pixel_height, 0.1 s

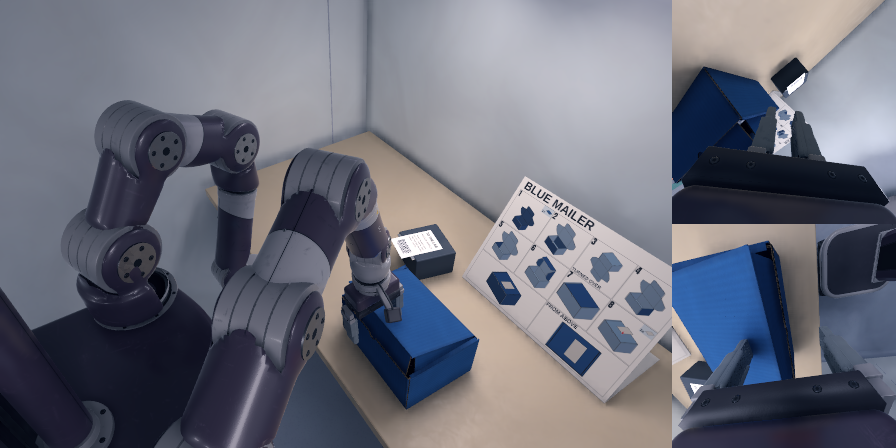R 56 787 605, 7 100 4, -84 8 -53, 94. L -51 788 760, 76 45 47, 1 -73 68, 24. Base. Camera 951, -2 66 75, 100 3 0

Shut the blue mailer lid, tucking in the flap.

R373322161499500501500 L321266163 B500500500
